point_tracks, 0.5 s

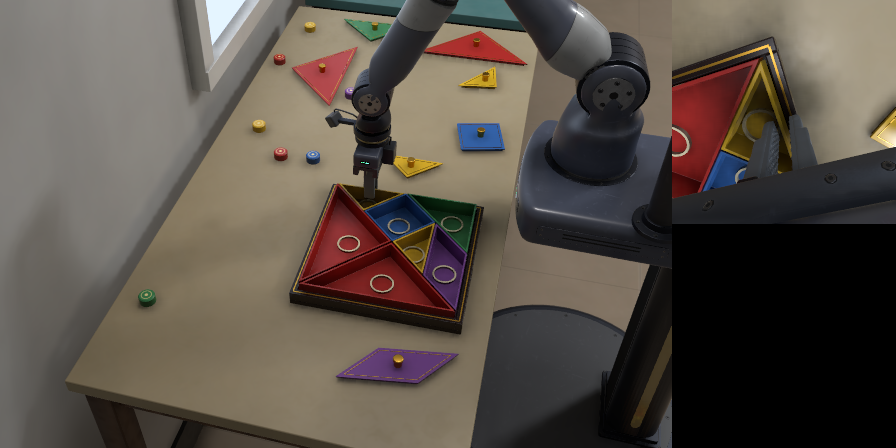R 69 -71 1578, 1 74 68, 25 -66 71, 15. Base. Camera 1075, -2 -73 -68
0: (371.1, 138.1, 1.497)
1: (368.0, 192.8, 1.566)
2: (371.9, 181.9, 1.590)
base: (0.000, 0.000, 0.000)

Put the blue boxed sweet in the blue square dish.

0: (351.0, 109.8, 1.508)
1: (346.7, 170.1, 1.565)
2: (355.0, 150.3, 1.612)
